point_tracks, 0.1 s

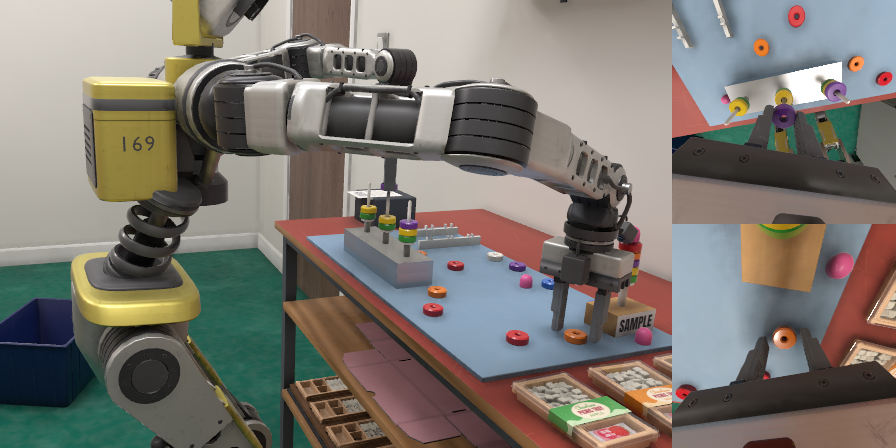R 343 148 917, -4 97 25, 73 20 -66, 44. L 99 -76 1185, -3 97 24, -6 24 -97, 29. Base. Camera 386, 4 -97 -25
0: (587.2, 245.9, 0.887)
1: (554.2, 319.7, 0.938)
2: (597.7, 333.5, 0.896)
10: (391.9, 115.9, 1.156)
11: (388.8, 184.0, 1.162)
12: (388.2, 179.2, 1.209)
base: (0.000, 0.000, 0.000)

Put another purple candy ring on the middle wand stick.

0: (586.5, 249.2, 0.888)
1: (553.7, 322.8, 0.939)
2: (597.2, 336.7, 0.897)
10: (391.5, 122.6, 1.159)
11: (388.5, 190.3, 1.167)
12: (387.9, 185.7, 1.210)
